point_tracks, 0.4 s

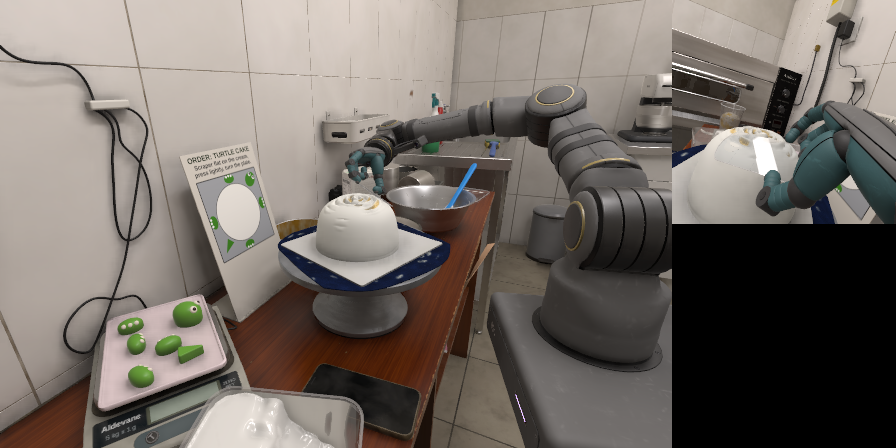R 56 -64 637, -1 90 -44, -74 -30 -60, 23, tips 14 15 91, 14 64 92, 5 38 52. Base. Camera 1182, -3 -93 -35
0: (364.2, 136.2, 0.689)
1: (373.8, 192.3, 0.649)
2: (357.5, 183.7, 0.624)
3: (0.014, 0.015, 0.091)
4: (0.014, 0.064, 0.092)
5: (0.005, 0.038, 0.052)
base: (0.000, 0.000, 0.000)

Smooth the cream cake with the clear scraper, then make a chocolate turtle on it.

0: (334.4, 149.9, 0.727)
1: (355.2, 192.1, 0.662)
2: (341.6, 191.0, 0.651)
3: (0.013, 0.024, 0.089)
4: (0.015, 0.055, 0.089)
